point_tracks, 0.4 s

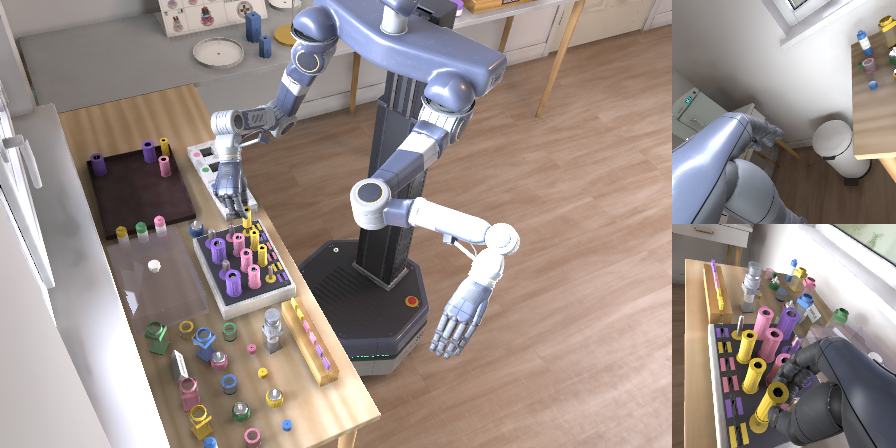R -249 -37 1765, 22 75 62, -20 66 -73, 14, tips 15 33 124, 24 65 126, 6 59 124, -10 43 56, -22 42 50. L 244 238 1429, -18 78 61, 53 -44 72, 96, tips 15 12 123, 21 -106 124, 4 -106 125, -13 -107 122, -28 -104 102. Base. Camera 1442, 7 -67 -74
0: (228.9, 173.9, 1.690)
1: (245.0, 205.4, 1.777)
2: (241.3, 213.4, 1.752)
3: (0.015, 0.033, 0.124)
4: (0.024, 0.065, 0.126)
5: (0.006, 0.059, 0.124)
6: (-0.010, 0.043, 0.056)
7: (-0.022, 0.042, 0.050)
10: (462.5, 292.8, 1.356)
11: (456.8, 317.1, 1.471)
12: (435.2, 347.1, 1.387)
13: (0.015, 0.012, 0.123)
14: (0.021, -0.106, 0.124)
15: (0.004, -0.106, 0.125)
16: (-0.013, -0.107, 0.122)
17: (-0.028, -0.104, 0.102)
base: (0.000, 0.000, 0.000)

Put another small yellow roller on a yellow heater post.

0: (229.7, 183.2, 1.715)
1: (244.9, 215.3, 1.797)
2: (242.7, 220.1, 1.782)
3: (0.018, 0.050, 0.118)
4: (0.022, 0.052, 0.121)
5: (0.006, 0.056, 0.123)
6: (-0.010, 0.042, 0.056)
7: (-0.021, 0.041, 0.051)
10: (462.5, 292.8, 1.356)
11: (456.9, 317.2, 1.471)
12: (435.3, 347.1, 1.387)
